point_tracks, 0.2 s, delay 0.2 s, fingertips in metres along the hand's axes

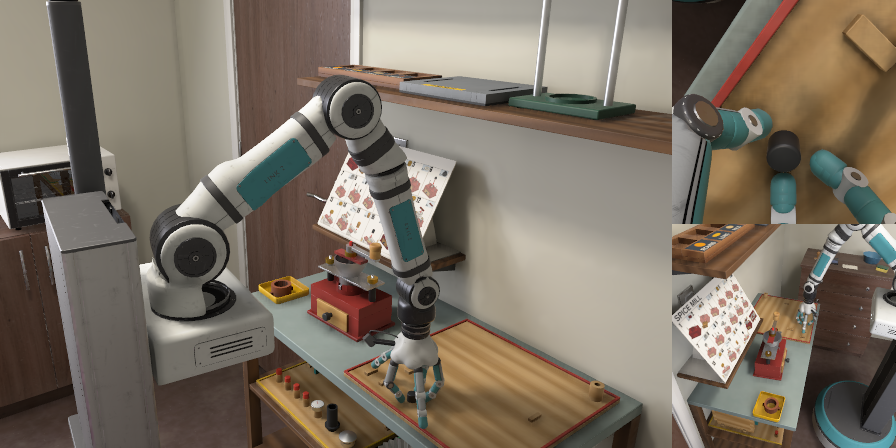R 165 366 1319, 0 94 34, 93 -12 34, 37, tips 0 -26 146, 113 -36 129, 15 21 147, -16 21 146, -112 -36 130. Camera 818, 0 -94 -34
0: (413.9, 344.2, 1.279)
1: (399.8, 395.6, 1.310)
2: (423.1, 389.9, 1.329)
3 thumb: (0.000, -0.026, 0.146)
4 index: (0.113, -0.036, 0.129)
5 middle: (0.015, 0.021, 0.147)
6 ring: (-0.016, 0.021, 0.146)
7 little: (-0.112, -0.036, 0.130)

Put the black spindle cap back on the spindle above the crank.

0: (413.7, 344.0, 1.278)
1: (403.1, 394.6, 1.312)
2: (419.6, 390.5, 1.326)
3 thumb: (0.000, -0.017, 0.146)
4 index: (0.112, -0.036, 0.130)
5 middle: (0.009, 0.013, 0.147)
6 ring: (-0.010, 0.013, 0.146)
7 little: (-0.113, -0.036, 0.129)
